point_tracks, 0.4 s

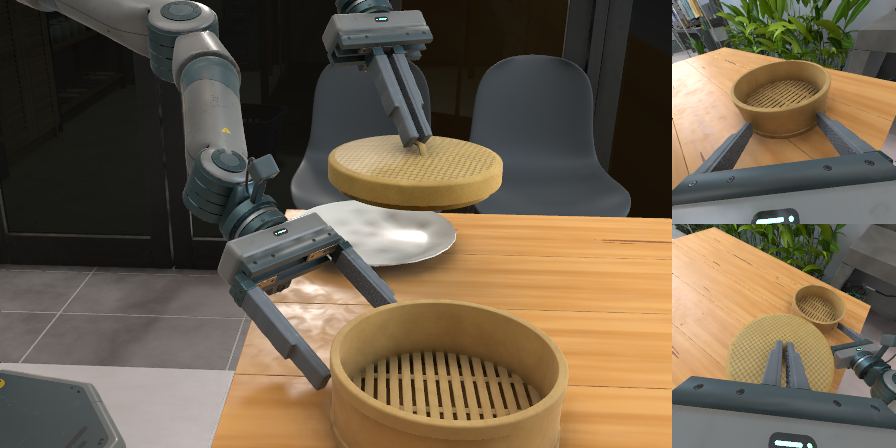R 96 -111 923, 31 89 -32, -90 16 -41, 8. L 28 126 772, 63 66 -41, -70 26 -66, 119. Camera 1194, 0 -93 -38
0: (381.6, 50.8, 0.962)
1: (423.7, 130.7, 0.928)
2: (404.2, 133.3, 0.917)
10: (290.9, 266.2, 0.821)
11: (313.3, 374.2, 0.726)
12: (406.5, 323.0, 0.818)

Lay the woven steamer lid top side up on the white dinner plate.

0: (348.1, 77.3, 1.073)
1: (387.0, 148.9, 1.043)
2: (371.3, 151.5, 1.031)
10: (290.9, 266.3, 0.820)
11: (313.4, 374.3, 0.726)
12: (406.5, 323.1, 0.818)
